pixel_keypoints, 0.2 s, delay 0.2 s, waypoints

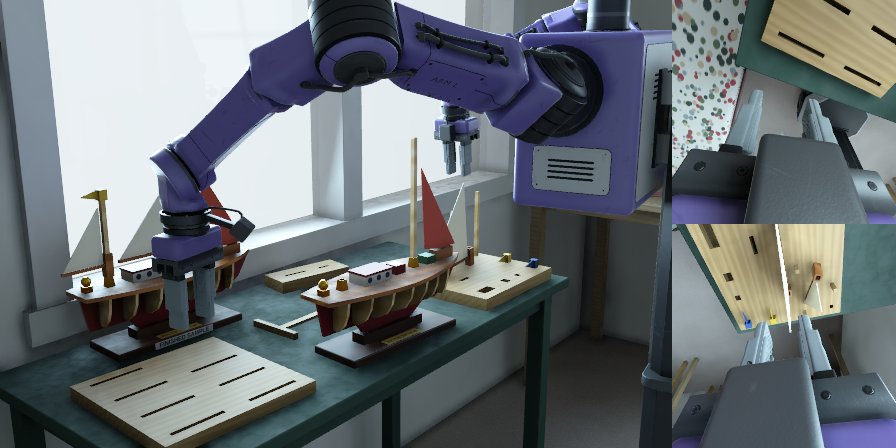R 288 -129 1829, 10 94 32, -73 -15 67, 30. L -204 128 1103, 2 97 24, 51 -22 83, 45. Base. Camera 598, -2 -97 -24

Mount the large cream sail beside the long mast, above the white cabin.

R620347507630424508613421507 L351511500371623500341644500 B500500500
